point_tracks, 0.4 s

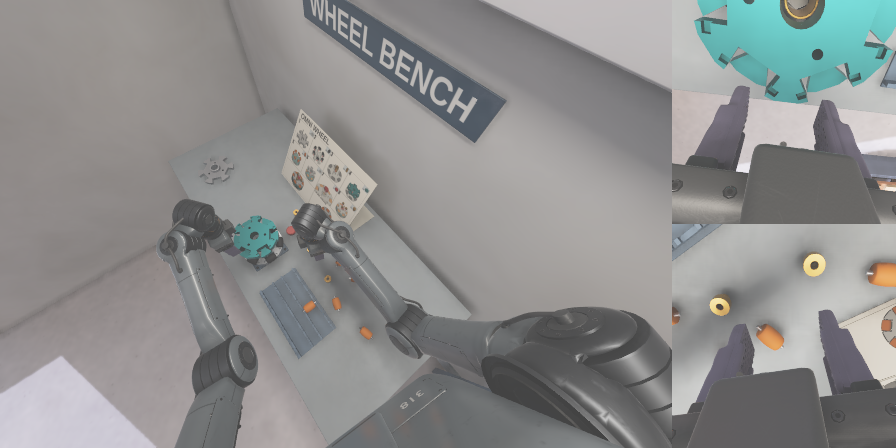R -64 80 737, 1 42 91, -31 -86 40, 56. L -341 66 728, -1 41 91, 56 76 -34, 56. Base. Camera 1694, 0 -42 -91
0: (312.0, 233.5, 0.628)
1: (318.9, 257.9, 0.722)
2: (312.6, 237.0, 0.752)
10: (211.9, 228.9, 0.619)
11: (234.8, 252.7, 0.715)
12: (225.6, 234.3, 0.741)
base: (0.000, 0.000, 0.000)

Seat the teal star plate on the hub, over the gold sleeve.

0: (283.8, 216.7, 0.642)
1: (295.6, 242.0, 0.737)
2: (286.7, 223.4, 0.765)
10: (212.2, 229.7, 0.621)
11: (235.4, 253.1, 0.718)
12: (225.9, 235.0, 0.743)
